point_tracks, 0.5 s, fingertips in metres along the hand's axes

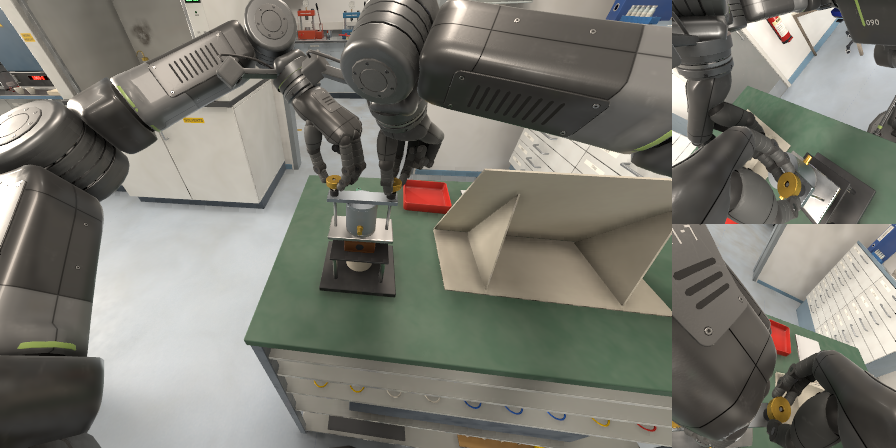R 96 -71 419, 1 76 65, 57 -54 62, 21, tips 15 28 124, 24 64 126, 7 64 125, -10 42 56, -22 42 51. L -3 -78 431, 4 76 65, -86 -30 41, 21, tips 15 -28 124, 23 -65 125, 6 -64 125, -11 -43 56, -22 -41 51. Base. Head 18 37. Camera 463, -2 -75 -66
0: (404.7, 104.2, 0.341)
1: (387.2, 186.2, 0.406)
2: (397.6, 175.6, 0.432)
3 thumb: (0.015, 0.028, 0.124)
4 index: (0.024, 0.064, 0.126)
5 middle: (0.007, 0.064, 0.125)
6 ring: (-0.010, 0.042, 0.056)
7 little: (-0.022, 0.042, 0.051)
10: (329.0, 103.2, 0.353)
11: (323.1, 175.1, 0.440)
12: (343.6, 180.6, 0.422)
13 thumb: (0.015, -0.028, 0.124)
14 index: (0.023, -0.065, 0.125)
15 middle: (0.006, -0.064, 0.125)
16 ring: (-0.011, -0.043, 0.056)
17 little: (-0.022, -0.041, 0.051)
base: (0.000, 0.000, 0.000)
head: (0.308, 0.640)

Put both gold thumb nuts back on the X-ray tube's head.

0: (404.5, 104.0, 0.341)
1: (390.2, 187.7, 0.403)
2: (394.9, 174.3, 0.435)
3 thumb: (0.015, 0.026, 0.124)
4 index: (0.025, 0.067, 0.126)
5 middle: (0.007, 0.066, 0.125)
6 ring: (-0.010, 0.042, 0.057)
7 little: (-0.021, 0.041, 0.052)
10: (329.4, 103.2, 0.353)
11: (320.1, 176.2, 0.436)
12: (345.7, 179.2, 0.426)
13 thumb: (0.015, -0.026, 0.124)
14 index: (0.023, -0.068, 0.126)
15 middle: (0.006, -0.067, 0.126)
16 ring: (-0.010, -0.043, 0.056)
17 little: (-0.021, -0.041, 0.051)
